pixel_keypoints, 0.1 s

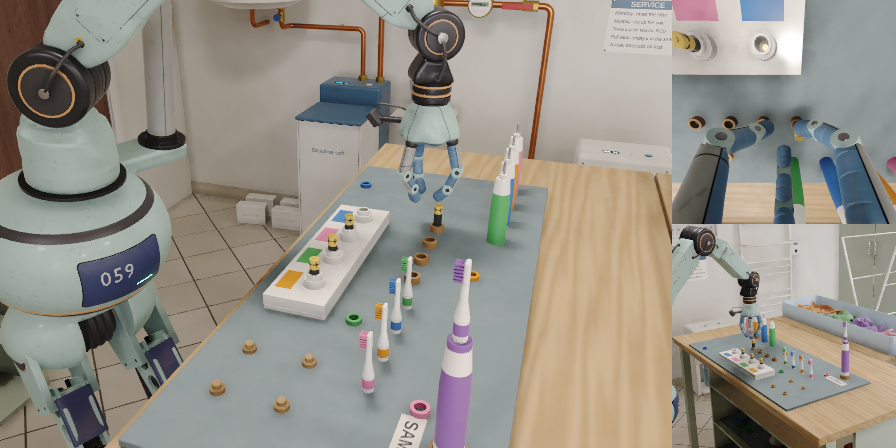R 146 -55 1028, 0 90 44, 76 -28 58, 27, tips 0 -21 146, 19 11 146, -19 11 147. Base. Camera 486, 0 -90 -43

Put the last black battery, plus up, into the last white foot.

R606346515590456513611445515t500500500i500500500m500500500
